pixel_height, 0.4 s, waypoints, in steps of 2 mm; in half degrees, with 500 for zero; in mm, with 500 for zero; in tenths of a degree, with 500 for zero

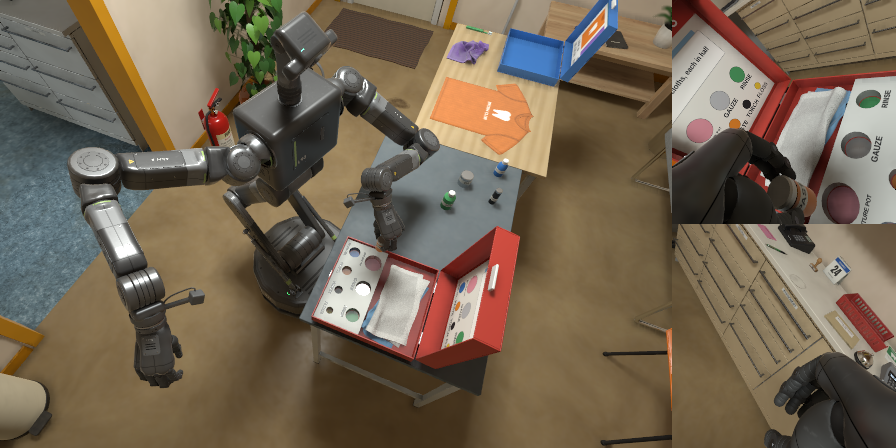R -330 887 167, 1 100 0, 12 0 -99, 24, tips 15 27 124, 21 67 125, 4 66 125, -12 67 122, -28 69 109. L 181 1029 566, 0 100 0, -47 0 88, 25, tips 15 -26 124, 23 -66 125, 6 -65 125, -10 -42 56, -22 -42 51. Base. Camera 1949, 3 85 52, 100 -3 0

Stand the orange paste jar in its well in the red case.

R177363531500500500499t500500500i500500500m500500500r499500500l501500500 L350259431499525501486t501482495i499510497m500508497r500500500l500500500
